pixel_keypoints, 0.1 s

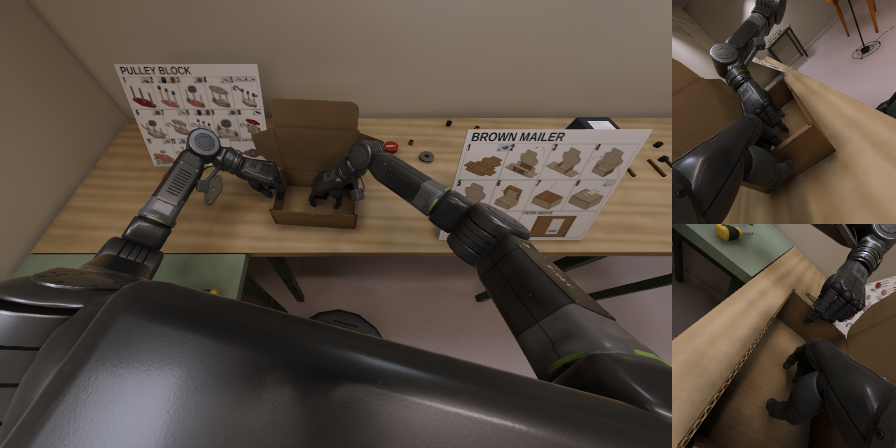R -32 -61 705, -1 50 86, -100 -6 2, 33, tips 17 16 124, 15 83 126, 7 43 74, -10 40 66, -22 39 60. L -178 -83 676, 22 48 85, -97 3 24, 0, tips 16 -38 123, 16 -58 125, 7 -45 63, -10 -43 56, -22 -42 51. Base. Head 14 59. Camera 595, 0 -51 -86

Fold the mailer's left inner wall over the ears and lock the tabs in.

R490436515497474513484473513t501499501i500493500m500500500r500500500l500500499 L420417502436458504444457500t500501500i501500500m500500500r500500500l500500500 B500500500 E500500
